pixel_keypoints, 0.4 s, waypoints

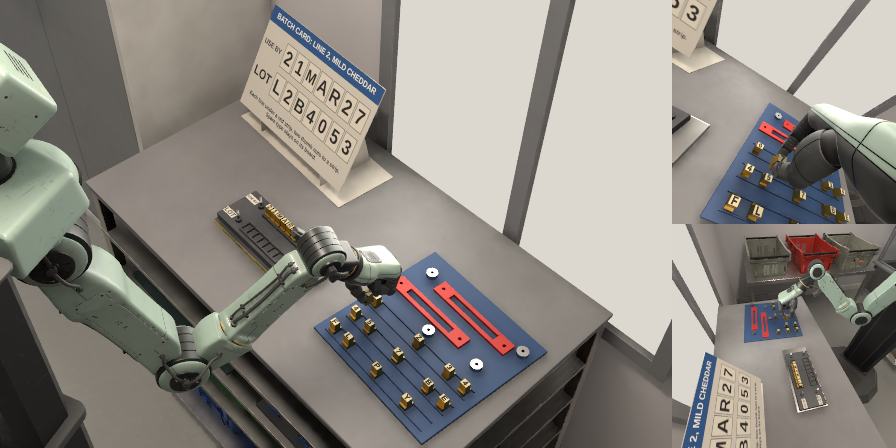R 64 136 1716, -1 66 75, 84 -40 37, 0, tips 20 42 148, 22 70 150, 8 52 77, -13 50 69. Camera 2249, 0 -68 -73

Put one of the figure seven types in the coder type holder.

R507496528499553528507547528t501511497i502488496m500501499r500502499
